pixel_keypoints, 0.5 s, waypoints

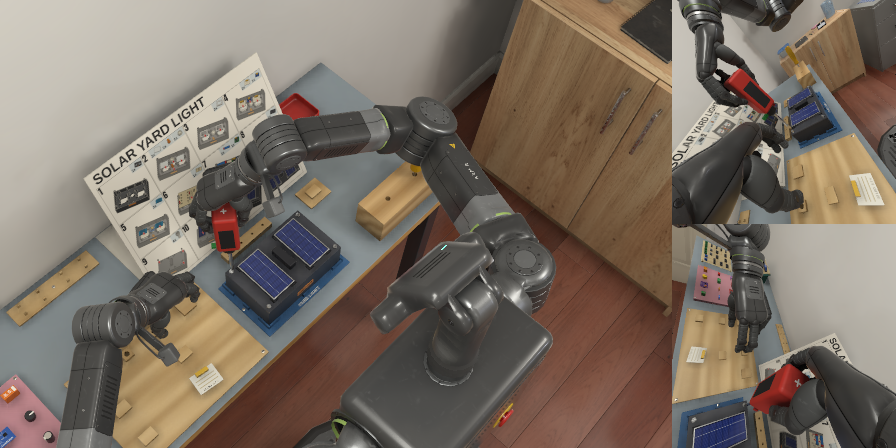R -195 -2 1466, -3 52 86, -99 9 -9, 35, tips 14 20 124, 23 70 125, 6 70 125, -10 43 56, -22 41 51. L -277 155 1467, 1 40 92, -52 78 -34, 64, tips 15 -7 125, 24 -86 126, 7 -87 125, -10 -40 66, -22 -39 60. Base. Camera 2347, 6 -50 -86

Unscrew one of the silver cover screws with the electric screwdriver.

R423380513438439512415442513t505547479i498476492m500477490r500500500l500500500 L329599500328660501355604499t500499500i500501500r500500500l501500499 B500500500
